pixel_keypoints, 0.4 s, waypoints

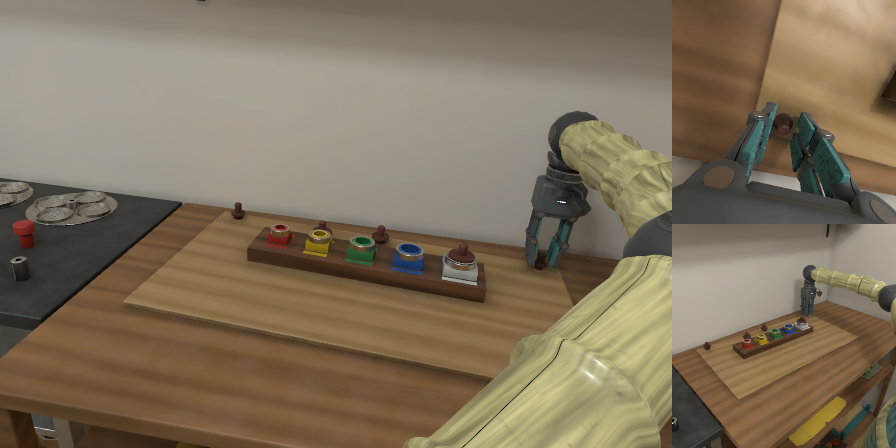R 402 56 940, -7 91 42, -97 -16 17, 30. Base. Camera 461, 7 -90 -42

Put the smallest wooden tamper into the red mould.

R720456500711542502697539498 B500500500
